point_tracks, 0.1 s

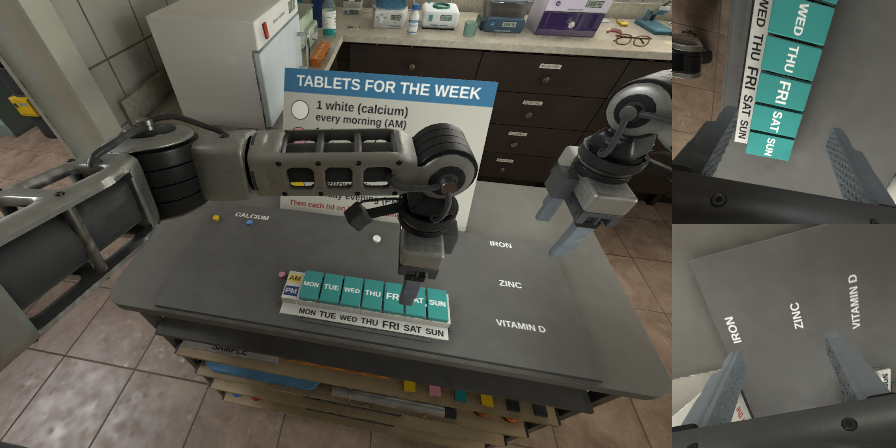R 343 12 488, 0 68 73, -17 72 -67, 68. L 110 76 474, 0 68 73, 17 -72 67, 76. Base. Camera 509, 0 -68 -73
0: (598.7, 169.1, 0.400)
1: (543.3, 211.2, 0.517)
2: (559.8, 252.1, 0.458)
10: (422.1, 218.8, 0.386)
11: (406.8, 248.3, 0.506)
12: (405.9, 300.1, 0.442)
base: (0.000, 0.000, 0.000)

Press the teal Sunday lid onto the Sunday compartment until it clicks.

0: (598.6, 169.3, 0.400)
1: (543.3, 211.3, 0.517)
2: (559.8, 252.2, 0.458)
10: (386.3, 201.2, 0.380)
11: (379.0, 235.5, 0.500)
12: (374.0, 286.2, 0.435)
